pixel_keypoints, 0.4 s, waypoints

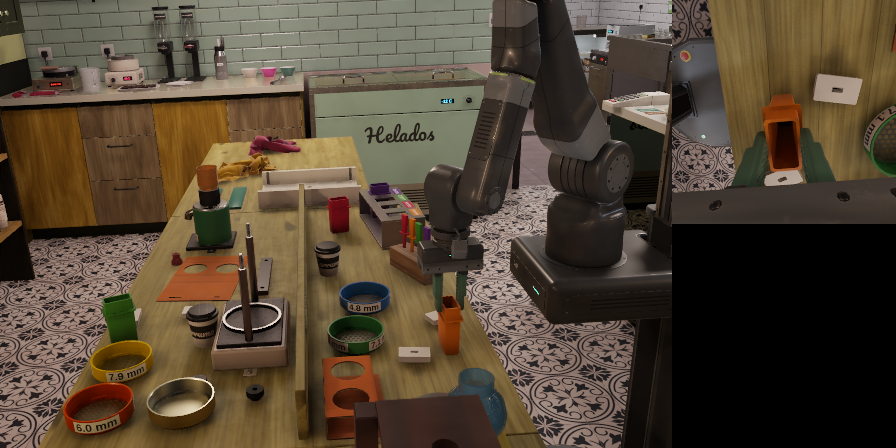R 210 147 1220, 5 94 34, -99 8 -8, 29. Base. Camera 657, -4 -94 -34

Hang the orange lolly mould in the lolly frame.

R612518497623607497599609497 B500500500
